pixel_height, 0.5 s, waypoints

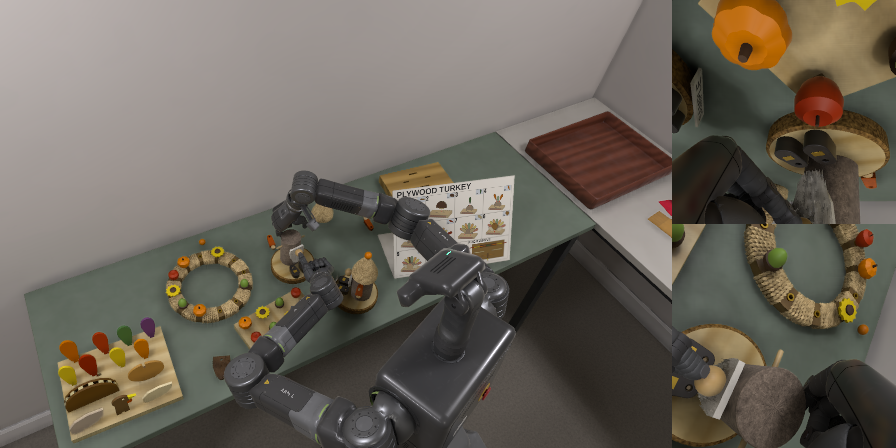R -34 1252 1060, 31 87 37, -88 42 -24, 34, tips 15 14 124, 13 82 125, 7 44 74, -10 40 66, -21 39 60. L -4 1274 971, -52 1 86, -44 -86 -25, 0, tips 13 -37 124, 18 -47 124, 6 -44 70, -10 -40 63, -22 -40 56. Base. Camera 1374, 6 75 66, 100 -7 0

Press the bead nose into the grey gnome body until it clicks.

R295231120499498499485t500500500i507486499m500499499r500500500l500500500 L299255102500499501500t502489498i500505498m500500500r500500500l500500499 B500500500
